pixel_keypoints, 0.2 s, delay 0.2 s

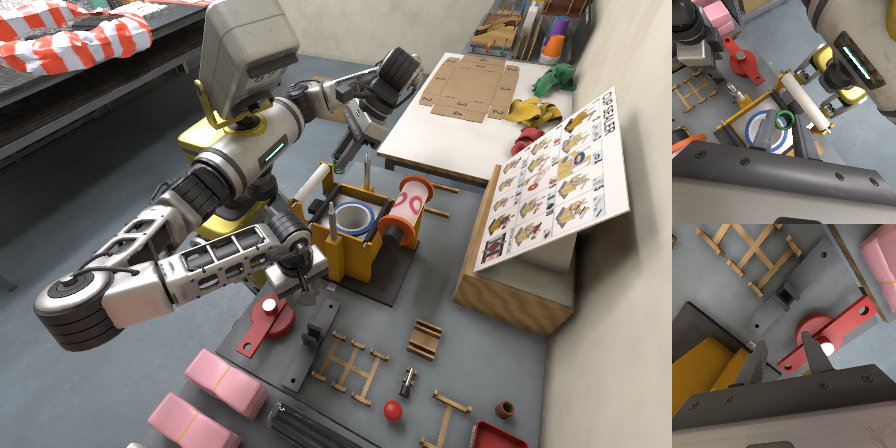R -70 156 693, 4 67 74, -84 43 -34, 48. L 9 -142 702, -51 67 54, -24 -72 65, 24. Base. Camera 749, -5 -67 -74

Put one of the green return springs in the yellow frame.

R459558500480595500453618500 L528357408493430396496439417 B500500500
